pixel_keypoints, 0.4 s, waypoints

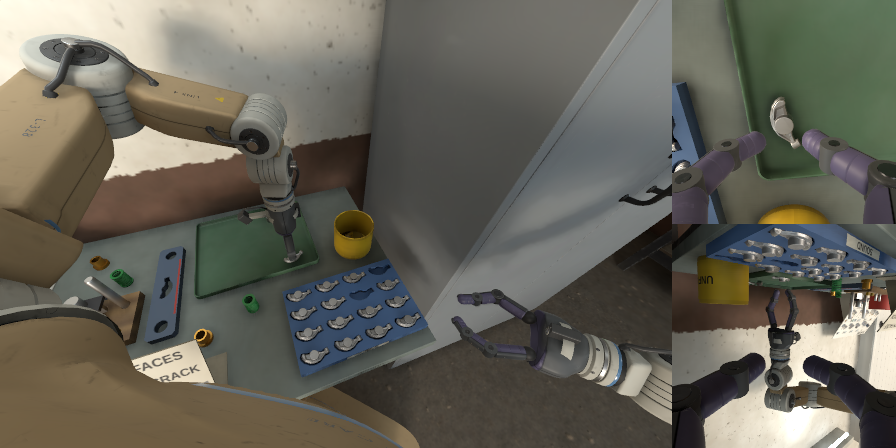R 217 148 408, -86 -23 46, -49 64 -59, 27, tips 0 -22 146, 0 22 147. L -111 57 590, 0 68 73, -28 -70 65, 26, tips 0 22 146, 0 -21 146. Base. Head 25 47. Camera 1348, 0 -68 -73

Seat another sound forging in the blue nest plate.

R716677500629609504624649496t500501500i500500500 L448492539455533529456550538t500499500i500500500 E499500
